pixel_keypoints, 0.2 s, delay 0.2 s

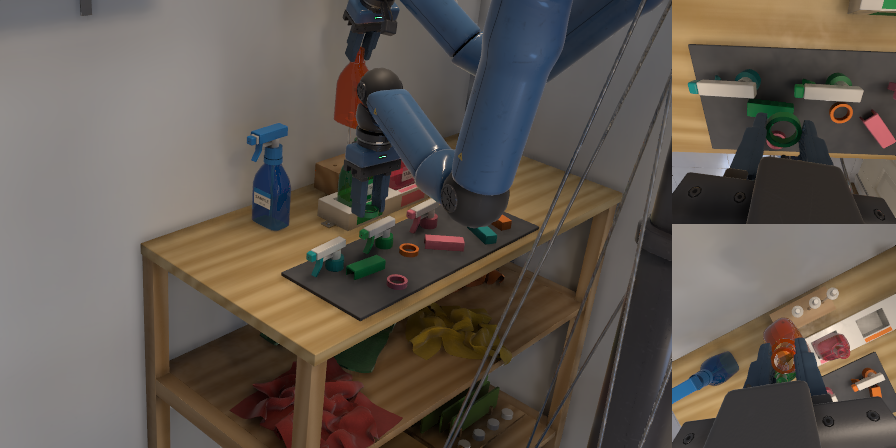R 46 -349 1818, -24 64 73, 87 -18 45, 24. L 59 -33 1639, -7 89 45, 79 -22 57, 37. Base. Camera 828, 7 -89 -45

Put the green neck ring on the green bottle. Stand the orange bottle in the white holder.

R567162533555231541573235528 L534312544539397542518405544 B500500500
